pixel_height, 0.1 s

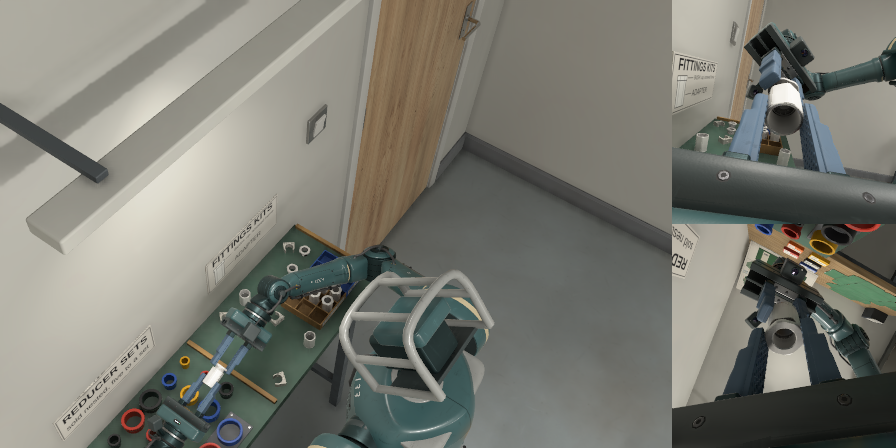R -142 1550 792, -52 34 -78, 77 59 -25, 30. L -168 1565 751, 53 -33 78, 82 -2 -57, 29. Base. Camera 1764, 6 78 62, 100 -8 0

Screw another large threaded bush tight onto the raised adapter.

R222364214485510477495 L208382200516490522495 B500500500
